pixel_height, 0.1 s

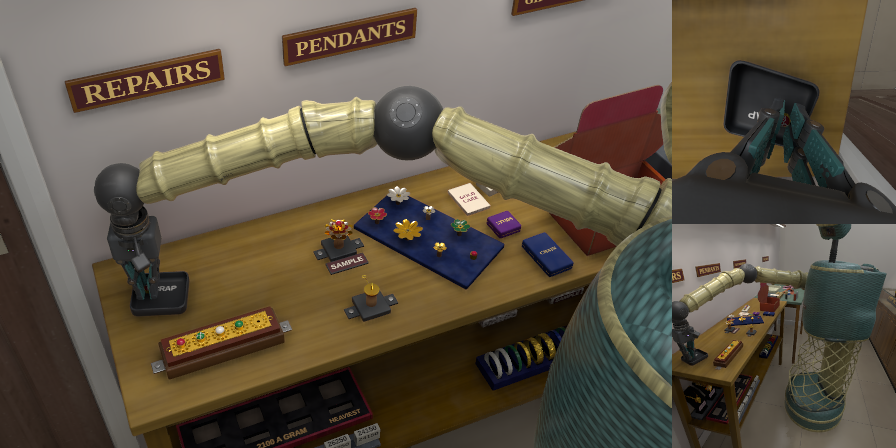R -358 1060 941, 1 100 -1, -100 0 -6, 11. Base. Camera 1095, 0 70 72, 100 1 0

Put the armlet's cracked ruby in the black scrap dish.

R147285028501500500489 B500500500
